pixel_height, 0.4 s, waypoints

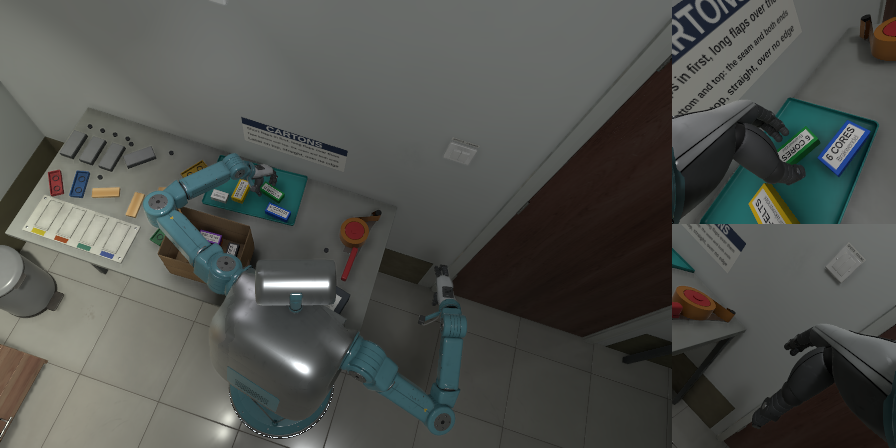R 464 1566 479, 4 94 34, 10 -34 93, 96, tips 15 -12 123, 21 106 124, 4 106 126. L -128 1664 875, 7 98 -21, -65 -11 -75, 52, tips 15 -13 125, 21 -81 126, 4 -80 126. Base. Camera 1758, 7 91 40, 100 -8 0

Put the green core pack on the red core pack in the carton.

R435285192t500500501i500499500m500500500 L271185070496485498501t500500500i500500500m500500500 B500500500
